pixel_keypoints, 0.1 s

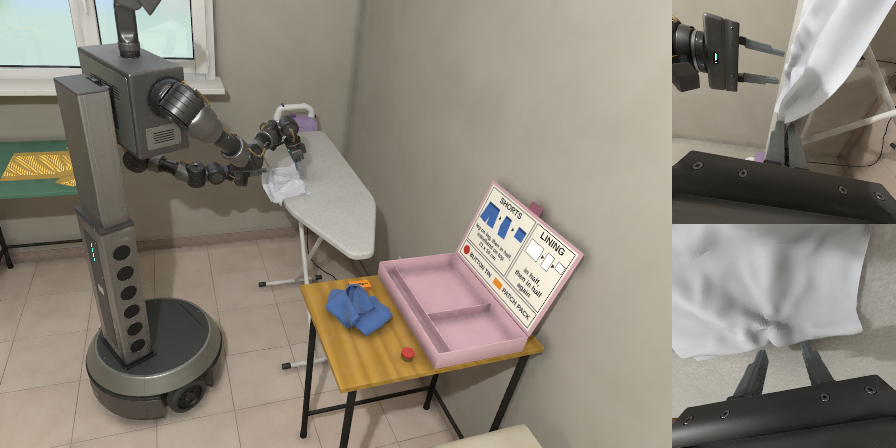R -156 -232 2103, 17 79 59, -31 -52 80, 46. L -315 -227 2111, 89 -8 46, -17 85 49, 2. Base. Camera 1049, 9 -84 -53

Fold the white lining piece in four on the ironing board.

R456374503464414506461406501 L400422500427422498427419501 B500500500
